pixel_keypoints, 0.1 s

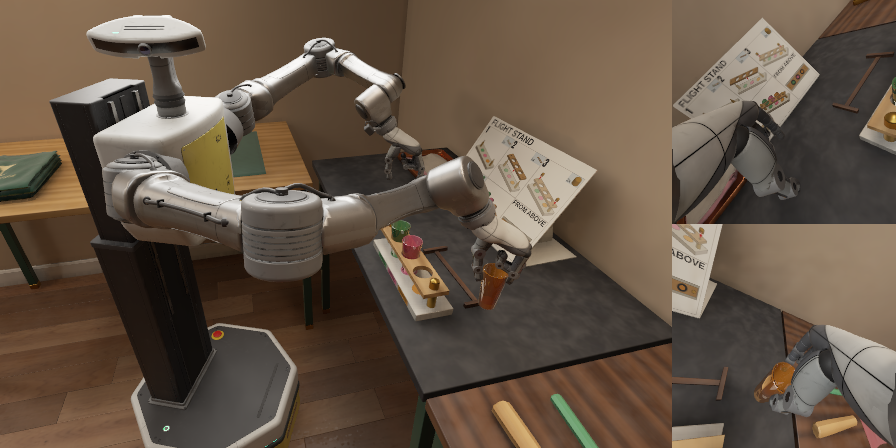R 319 103 808, 0 84 54, 98 10 -17, 27, tips 13 19 134, 16 75 135, 7 48 68, -11 47 60. L 200 -138 1197, 0 85 53, -98 -10 15, 45, tips 12 -9 134, 16 -93 135, 7 -47 80, -11 -43 71. Base. Camera 670, 0 -84 -54

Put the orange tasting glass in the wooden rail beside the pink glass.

R653468512632544509649547513t500515498i502485497m500500500r500500500 L570371500554428501579430500t500500500i500500500m500500500r500500500 B500500500
